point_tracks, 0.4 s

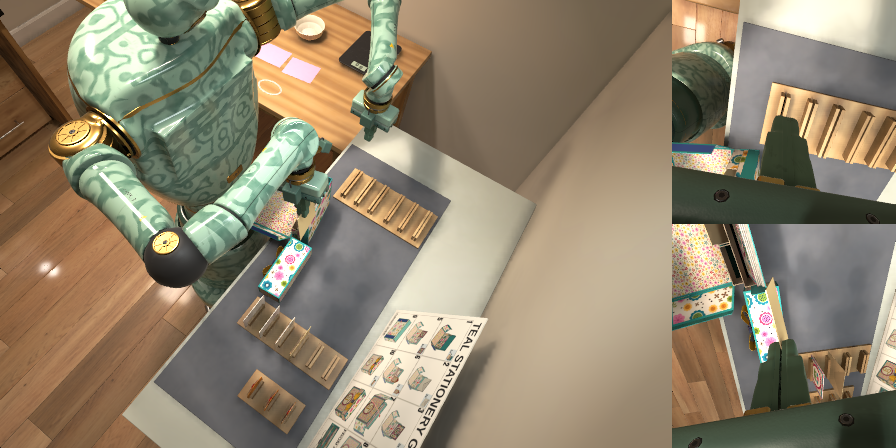R -74 -30 923, 1 59 81, 92 32 -24, 0. L 89 -239 1119, -7 45 89, 83 52 -19, 0. Base. Camera 1875, 7 -46 -89
0: (297.5, 172.6, 0.825)
1: (298.0, 208.2, 0.925)
2: (306.0, 211.0, 0.920)
10: (375.1, 103.2, 1.013)
11: (371.2, 136.4, 1.117)
12: (364.9, 132.8, 1.121)
base: (0.000, 0.000, 0.000)

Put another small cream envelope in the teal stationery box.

0: (294.2, 134.7, 0.868)
1: (294.9, 172.4, 0.968)
2: (302.7, 174.9, 0.963)
10: (375.1, 103.2, 1.013)
11: (371.2, 136.4, 1.117)
12: (364.9, 132.9, 1.121)
